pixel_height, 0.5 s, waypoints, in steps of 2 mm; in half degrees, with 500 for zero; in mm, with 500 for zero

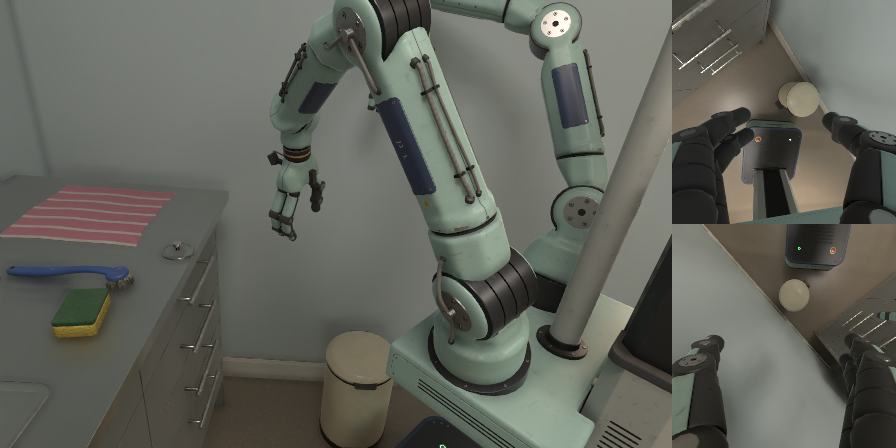R 192 236 1240, 0 100 0, -71 0 -71, 152, tips 0 -92 177, 15 90 178, -15 90 178. L -45 476 944, 7 97 23, 53 -24 82, 94, tips 0 63 177, 15 -53 178, -15 -53 178. Camera 1442, 4 46 89, 100 -9 0

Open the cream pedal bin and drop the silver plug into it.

L309255422514487495474t500483500i500510500m500510500
